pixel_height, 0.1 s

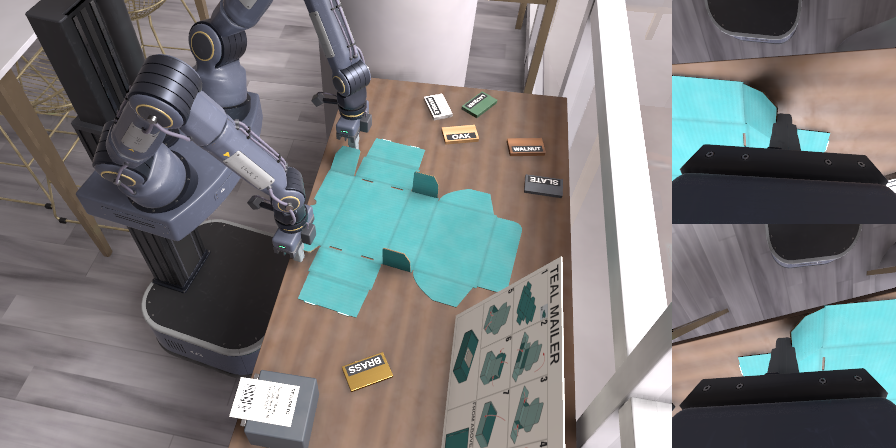R -136 1073 751, 1 100 0, 37 0 93, 0. L -5 1073 1085, 0 100 0, 36 0 93, 0. Base. Camera 1112, -4 79 61, 100 5 0

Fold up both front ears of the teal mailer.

R301240061500500500500 L349147061500500500501 B500500500
